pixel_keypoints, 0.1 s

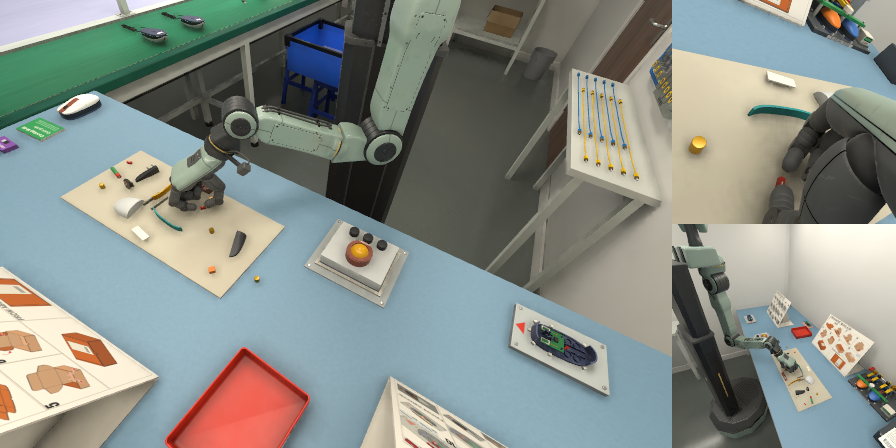R -339 -41 790, -11 64 76, -94 18 -29, 7, tips 23 38 128, 24 75 130, 8 52 90, -14 48 79. Base. Camera 621, 11 -64 -76

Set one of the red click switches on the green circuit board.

R354420500369473498361476501t500503500i500495500m500500501r500500500 B500500500
